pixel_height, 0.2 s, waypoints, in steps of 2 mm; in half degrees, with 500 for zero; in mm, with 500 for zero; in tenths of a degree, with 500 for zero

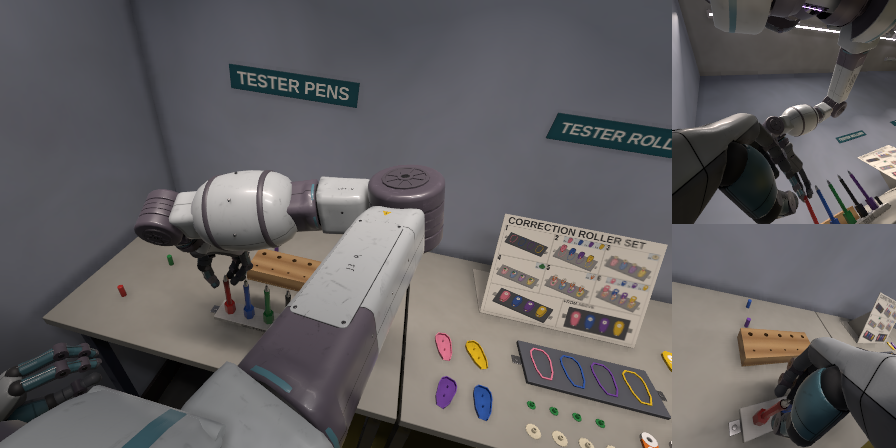R -228 616 564, -9 99 -6, 81 10 58, 22, tips 21 37 153, 34 79 155, 9 80 154. L -418 632 324, 74 26 62, -20 96 -17, 30, tips 22 -33 154, 30 -83 155, 6 -84 154. Base. Camera 1598, 5 60 80, 100 -8 0

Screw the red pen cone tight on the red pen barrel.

R223277493500467500500t500500500i500500501m500499500 L087371483500500500501t500500500i500500500m500500500 B500500500
